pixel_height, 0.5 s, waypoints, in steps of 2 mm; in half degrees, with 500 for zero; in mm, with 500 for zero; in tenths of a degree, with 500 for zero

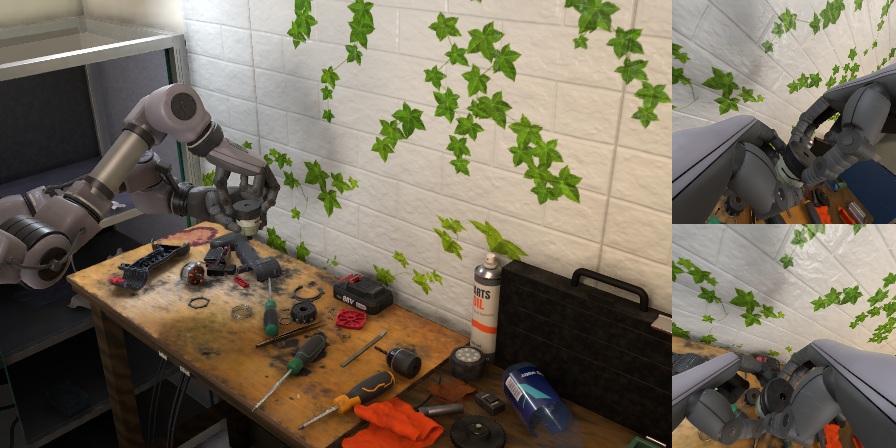R -175 514 1178, 1 100 -1, 95 -1 32, 44, tips 17 17 124, 23 76 126, 5 76 125, -12 43 55, -28 40 50. L -175 552 1182, 56 26 -78, -82 6 -57, 32, tips 17 -21 124, 23 -72 125, 5 -65 125, -12 -43 56, -28 -40 51. Base. Camera 1462, -1 43 90, 100 3 0

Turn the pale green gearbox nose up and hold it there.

R246207472500532499485t504544484i498477495m500477492r500500500l500500500 L248223455500500501485t505459484i499521494m500520491r500500500l500500500 B500500500
